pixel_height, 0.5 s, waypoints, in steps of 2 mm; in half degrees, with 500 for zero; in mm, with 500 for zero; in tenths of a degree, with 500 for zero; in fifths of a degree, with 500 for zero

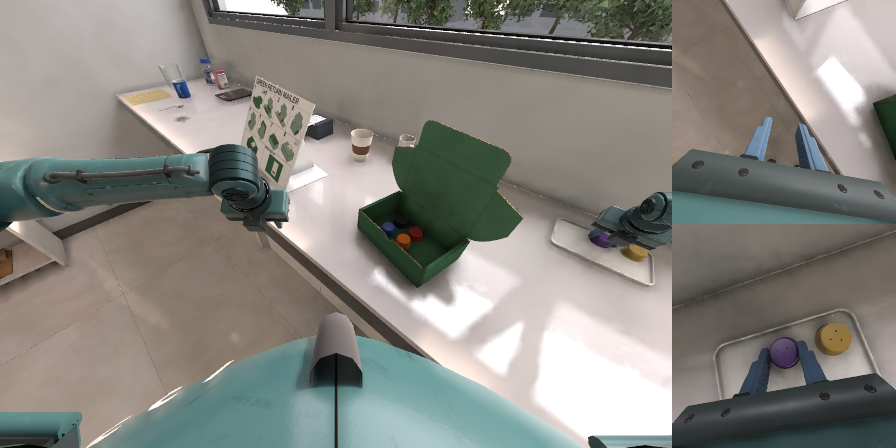R 740 469 401, 39 85 36, 67 0 -74, 37. L -151 360 354, -6 90 43, 100 5 2, 34. Base. Head 0 46. Camera 1324, 0 72 70, 100 0 0

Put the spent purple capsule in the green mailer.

R618226453500500500491 B500500500
